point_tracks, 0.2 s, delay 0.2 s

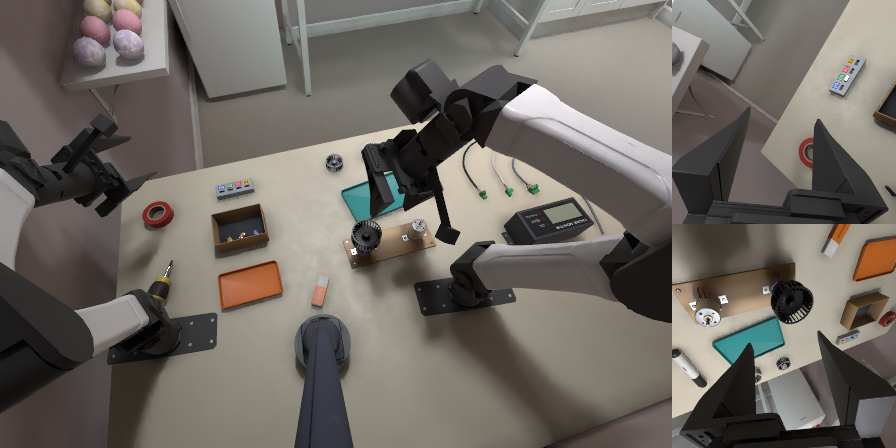R 101 -26 570, -40 35 85, -86 18 -48, 75. L -376 -127 594, 20 -33 92, 54 82 18, 75. Camera 628, 0 -50 -87
0: (434.5, 177.3, 0.468)
1: (409.9, 204.7, 0.592)
2: (369.5, 213.0, 0.547)
10: (76.4, 166.3, 0.483)
11: (153.2, 177.4, 0.602)
12: (120.7, 134.3, 0.586)

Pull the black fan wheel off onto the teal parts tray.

0: (415.0, 187.7, 0.462)
1: (392.7, 200.9, 0.591)
2: (364.9, 234.5, 0.546)
